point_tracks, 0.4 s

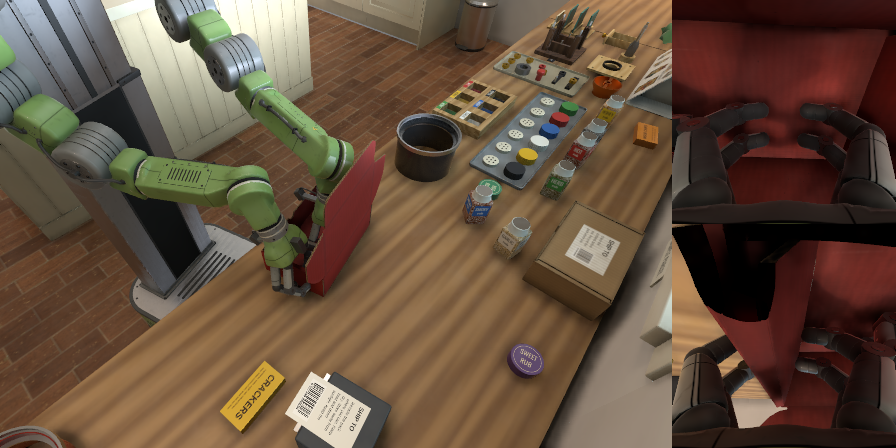R -61 126 818, 38 73 56, 47 -68 56, 29, tips 19 -21 129, 18 25 129, -18 20 130, -18 -19 128. L -9 38 913, 1 64 77, 46 -68 57, 30, tips 19 23 130, 18 -23 131, -18 -24 131, -18 23 130. Base. Camera 727, 0 -64 -77
0: (281.5, 241.9, 0.750)
1: (300.8, 289.8, 0.804)
2: (312.5, 272.4, 0.832)
3: (0.019, -0.021, 0.129)
4: (0.018, 0.025, 0.129)
5: (-0.018, 0.020, 0.130)
6: (-0.018, -0.019, 0.128)
10: (330.4, 204.9, 0.821)
11: (336.0, 231.4, 0.927)
12: (326.2, 246.0, 0.898)
13: (0.019, 0.023, 0.130)
14: (0.018, -0.023, 0.131)
15: (-0.018, -0.024, 0.131)
16: (-0.018, 0.023, 0.130)
base: (0.000, 0.000, 0.000)

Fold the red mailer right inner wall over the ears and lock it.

0: (281.3, 242.0, 0.744)
1: (303.0, 286.6, 0.804)
2: (309.9, 276.5, 0.820)
3: (0.019, -0.016, 0.128)
4: (0.018, 0.014, 0.126)
5: (-0.018, 0.007, 0.125)
6: (-0.018, -0.012, 0.126)
10: (329.6, 207.3, 0.831)
11: (335.5, 232.2, 0.939)
12: (325.0, 247.9, 0.908)
13: (0.019, 0.023, 0.131)
14: (0.018, -0.026, 0.134)
15: (-0.018, -0.022, 0.132)
16: (-0.018, 0.023, 0.131)
